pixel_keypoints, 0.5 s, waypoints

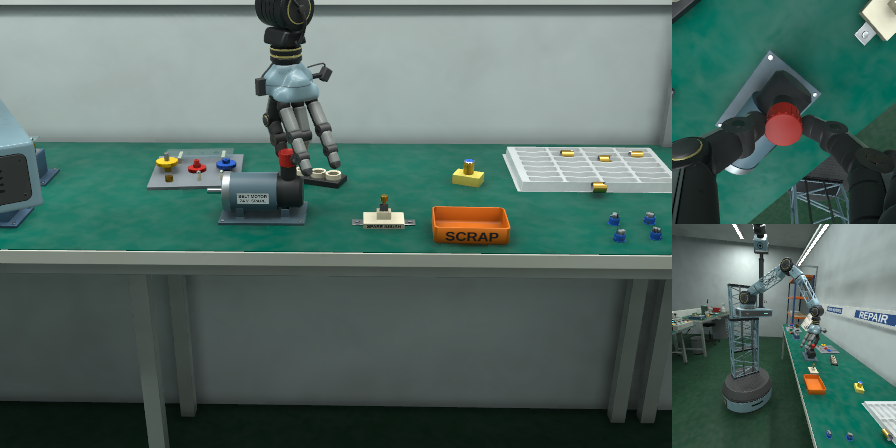R -92 -144 1640, 0 91 42, 57 34 -75, 29, tips 0 -28 176, 30 114 166, 0 24 178, -30 112 168. Base. Camera 681, -1 -91 -41

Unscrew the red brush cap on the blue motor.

R450299499443389487461388511t500521492i500489507m500468486r500496503 B500500500
